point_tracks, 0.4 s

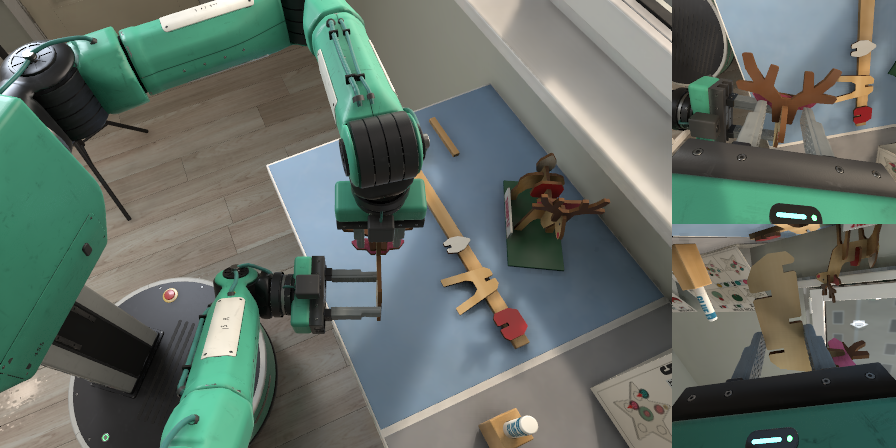R 56 107 697, 100 -2 -6, 2 -88 47, 45. L 62 21 661, 7 47 88, 100 -3 -6, 41. Base. Camera 798, -6 -48 -88
0: (293.8, 293.6, 0.704)
1: (371.9, 313.8, 0.682)
2: (370.9, 273.3, 0.712)
10: (379.0, 193.5, 0.556)
11: (398.6, 236.8, 0.659)
12: (356.8, 237.8, 0.663)
base: (0.000, 0.000, 0.000)

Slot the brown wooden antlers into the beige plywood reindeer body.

0: (293.5, 293.3, 0.704)
1: (371.5, 310.4, 0.684)
2: (370.7, 275.9, 0.710)
10: (411.0, 152.4, 0.539)
11: (426.5, 206.4, 0.640)
12: (383.3, 203.3, 0.647)
base: (0.000, 0.000, -0.001)
